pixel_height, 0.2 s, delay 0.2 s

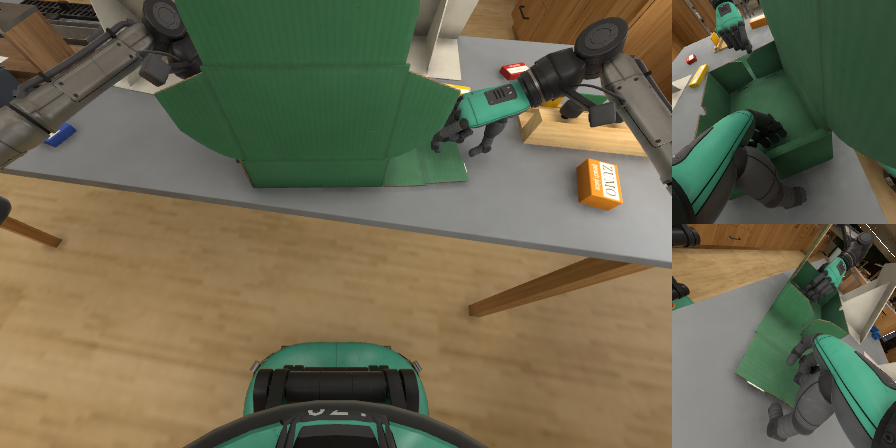R 233 378 359, -13 99 0, -99 -13 -1, 37, tips 15 11 112, 15 82 113, 7 44 74, -10 40 66, -21 39 60. L -141 373 345, -2 96 -28, -100 -4 -5, 73, tips 15 -3 124, 21 -91 125, 4 -90 125, -11 -89 122, -28 -92 108. Base. Head 0 47. Camera 396, 0 88 47, 100 0 0

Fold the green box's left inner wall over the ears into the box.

R449155003500500497501t500500500i500500501m500500500r500500500l500500500 L263162007496500505501t500501500i500500500m499498500r493490501l500500499 B500500500 E501500
